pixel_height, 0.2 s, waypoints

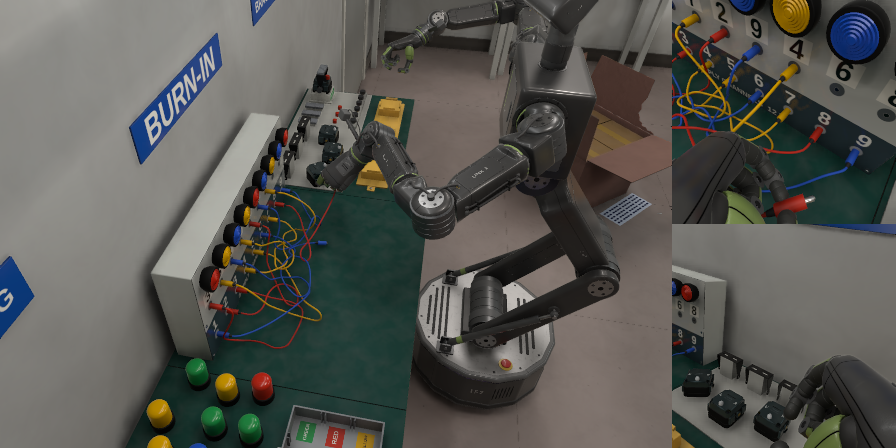R 195 793 1623, -24 82 -51, -95 -31 -4, 10, tips 18 29 106, 18 65 108, 7 43 74, -10 41 66, -21 39 59. L -14 888 1168, -20 79 58, 73 -28 62, 1, tips 19 -35 106, 19 -56 108, 6 -45 62, -10 -43 56, -22 -42 51. Base. Camera 1030, 0 67 74, 100 -1 0

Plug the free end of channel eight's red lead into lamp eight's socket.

R393072237500500500501t500500500i500500500m500500500r500499501l501500499 L324175143503482499499t502492496i501508495m500500500r500501501l500500500 B500500500
